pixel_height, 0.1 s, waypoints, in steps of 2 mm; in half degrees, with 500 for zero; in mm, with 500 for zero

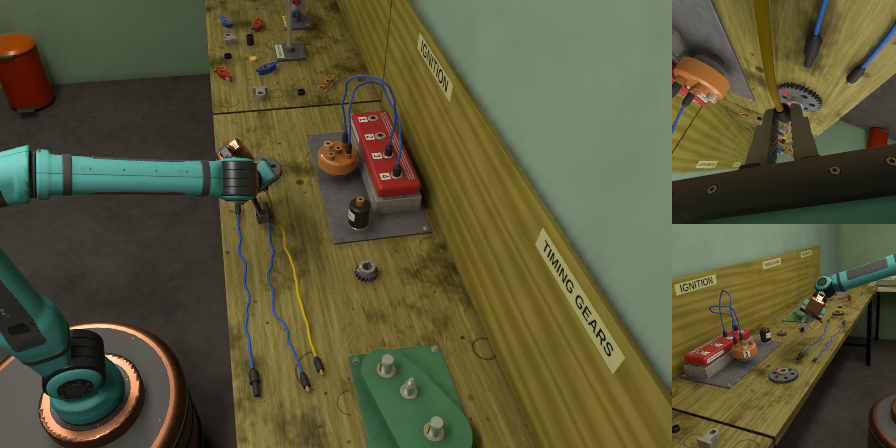R -149 921 1050, 14 69 71, -80 51 -33, 15. Camera 1884, 2 71 71, 100 -3 0

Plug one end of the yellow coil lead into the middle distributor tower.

R245167491490492471485
